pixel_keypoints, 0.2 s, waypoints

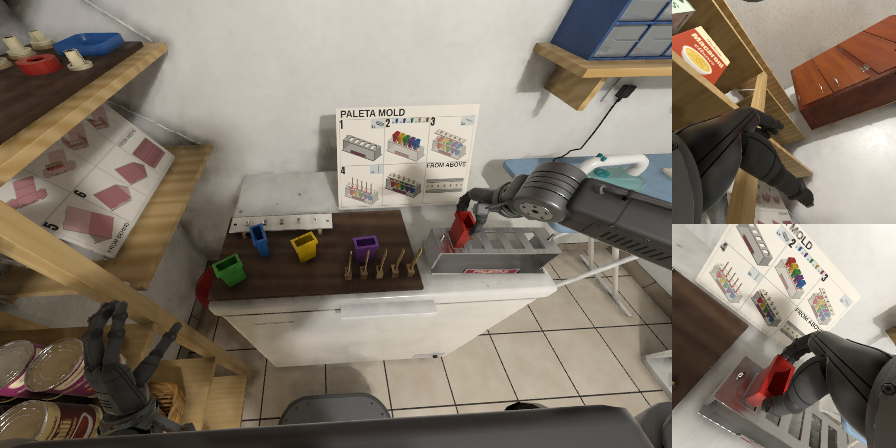R 302 -9 559, -2 64 77, 2 -77 64, 54, tips 12 5 105, 20 72 106, 6 72 105, -9 36 47, -18 35 43. L -280 144 365, 10 -80 59, 30 59 75, 81, tips 13 10 103, 18 -89 104, 3 -90 105, -11 -90 102, -24 -88 86. Base. Head -3 50. Camera 588, 0 -64 -77

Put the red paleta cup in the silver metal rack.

R648454561627523562619494542t501516499i499491500m500492499r500500500l501499501 L260793500t500500500i500500500m500500500r500500500 B500500500 E501500
